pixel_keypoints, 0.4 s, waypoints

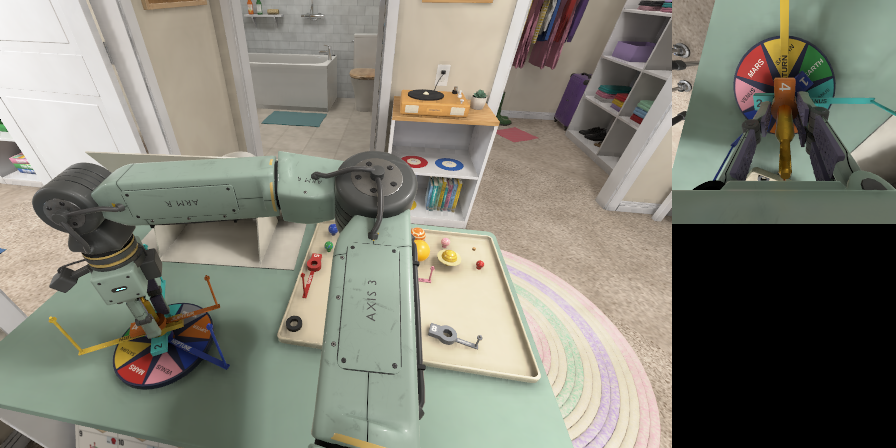R -317 163 534, 0 79 61, -37 -56 74, 31. Base. Camera 533, 0 -79 -61

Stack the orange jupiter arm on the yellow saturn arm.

R288567501316661494318619508 B500500500
